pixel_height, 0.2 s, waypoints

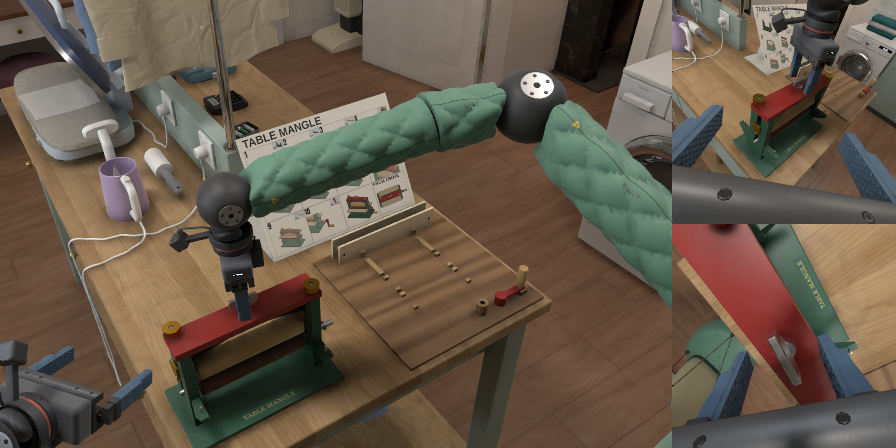R -173 791 798, 2 100 -1, -23 1 97, 62. L -311 667 549, 31 37 88, 94 0 -33, 110. Base. Camera 1032, -1 62 79, 100 1 0

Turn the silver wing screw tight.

R240298240499443501500 L103367365500500500500 B500501500
